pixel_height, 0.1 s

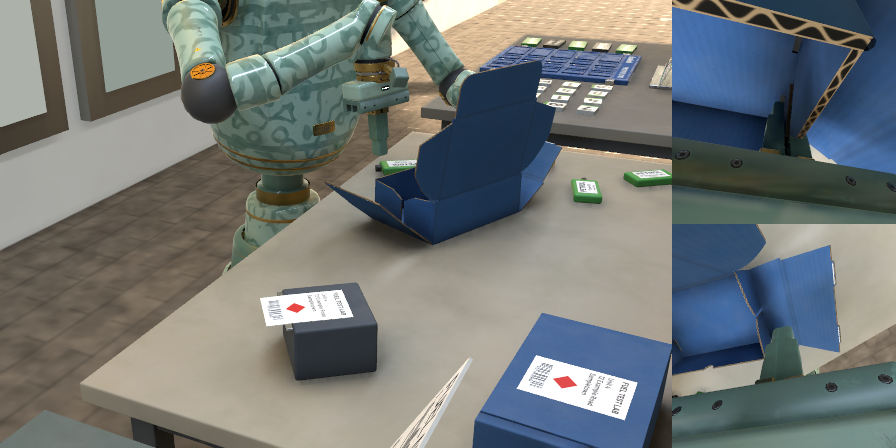R 75 414 1294, 8 99 -6, -78 3 -63, 0. L 330 562 1460, 27 90 -34, 79 0 62, 2. Base. Camera 589, 0 40 92, 100 0 0

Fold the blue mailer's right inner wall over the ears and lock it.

R354158165510500504500 L499196018501501501498 B500500500
